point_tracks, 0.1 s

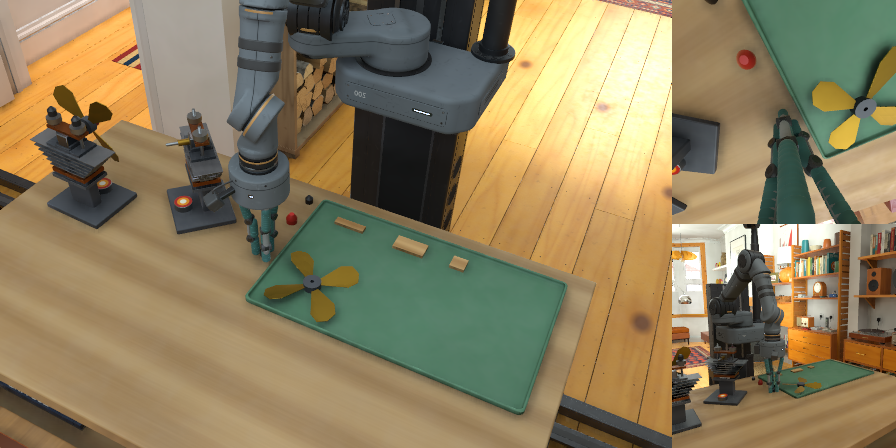R -132 46 1264, -3 74 68, 98 16 -13, 15. Base. Camera 899, 3 -74 -67
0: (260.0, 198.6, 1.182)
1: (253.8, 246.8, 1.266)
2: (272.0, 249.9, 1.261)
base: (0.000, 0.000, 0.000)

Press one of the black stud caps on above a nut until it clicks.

0: (259.9, 198.7, 1.182)
1: (255.6, 247.2, 1.265)
2: (270.2, 249.7, 1.262)
